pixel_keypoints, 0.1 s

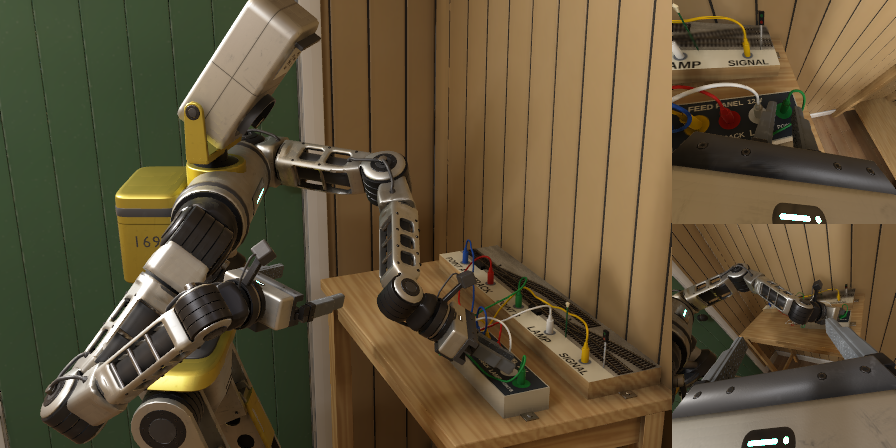R -45 92 1442, 62 -12 78, 76 33 -56, 110. L 282 228 1616, 85 51 12, -8 36 -93, 22. Base. Camera 872, -3 -94 -35

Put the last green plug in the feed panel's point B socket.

R414613500 L596606503655673503654655503 B500500500
